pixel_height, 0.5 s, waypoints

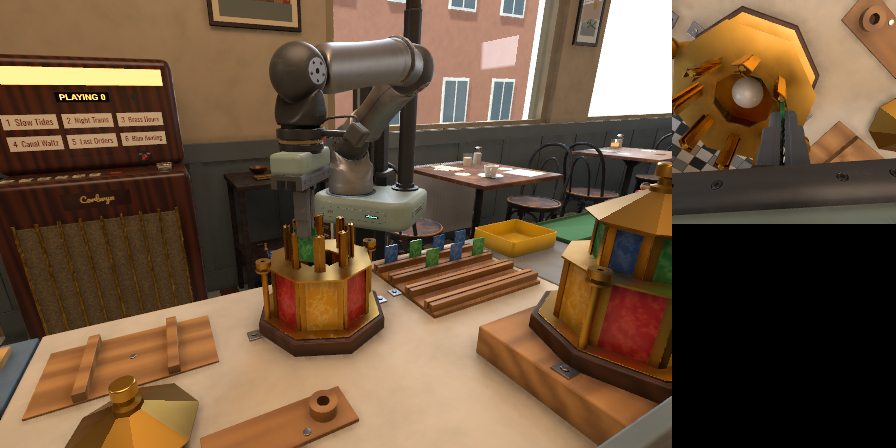R -50 179 513, 0 100 0, -33 0 -94, 2. Base. Camera 362, -1 32 95, 100 2 0

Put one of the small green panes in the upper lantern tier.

R305238167500500500499 B500500500
